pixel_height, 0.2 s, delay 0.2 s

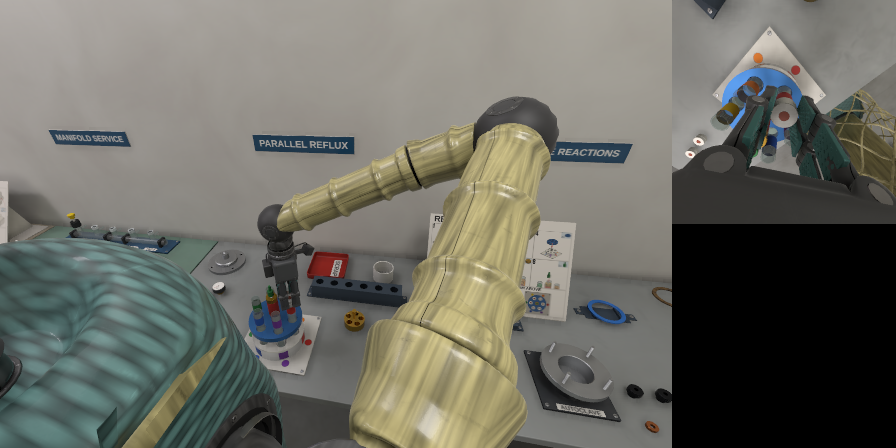R -147 602 595, 0 100 -1, 32 -1 -95, 27. Base. Camera 789, -2 54 84, 100 4 0

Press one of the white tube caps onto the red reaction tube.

R288299177500500500487 B500500500
